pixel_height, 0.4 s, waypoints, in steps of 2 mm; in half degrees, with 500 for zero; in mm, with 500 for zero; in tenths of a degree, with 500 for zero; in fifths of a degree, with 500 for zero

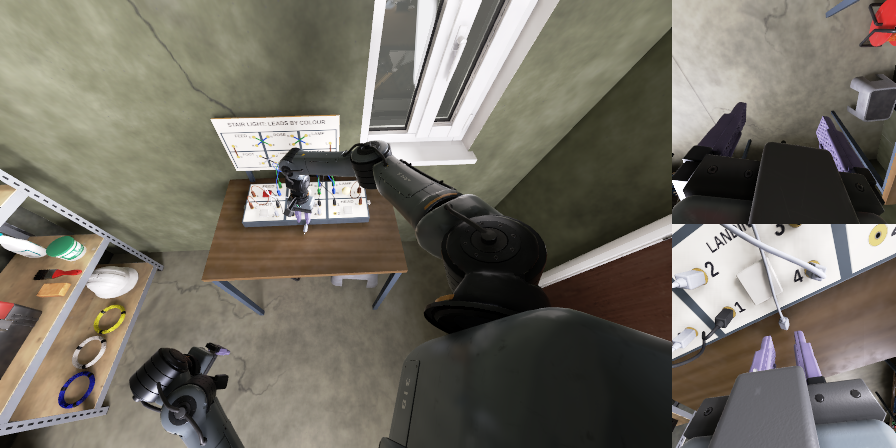R -137 783 528, -1 100 -10, 98 -1 -22, 28. L -333 718 -9, 0 100 0, 36 0 93, 94. Base. Head -69 57. Camera 1669, 0 84 54, 100 0 0

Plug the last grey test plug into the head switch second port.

R303223425513509485500 L211371475500500500500 B500500500 E500500
